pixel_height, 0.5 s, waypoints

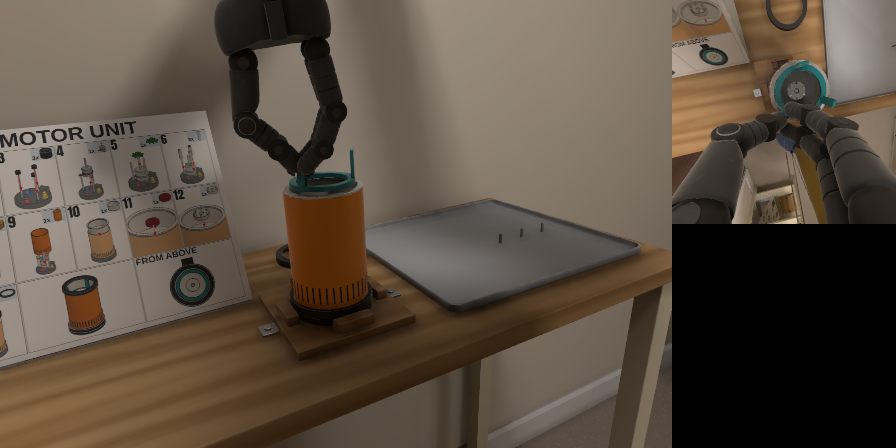R -47 84 487, 8 99 13, 98 -10 18, 0, tips 0 -7 176, 15 9 178, -15 5 177. Base. Camera 307, -2 32 95, 100 7 0

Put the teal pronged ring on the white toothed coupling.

R299173202500500500500t500506497i500493497m500497499 B500500500
